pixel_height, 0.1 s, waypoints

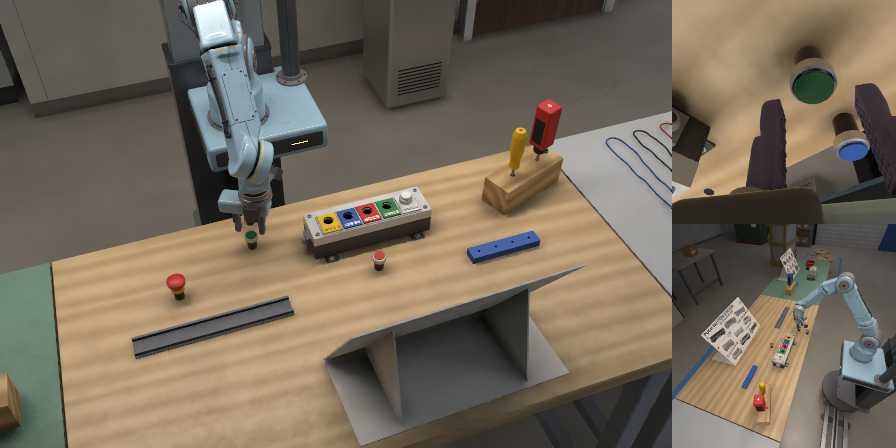R -184 1112 1111, 0 100 0, -98 0 18, 41. Base. Camera 1170, -1 70 71, 100 2 0

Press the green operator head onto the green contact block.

R256234042500500500460 B500500500
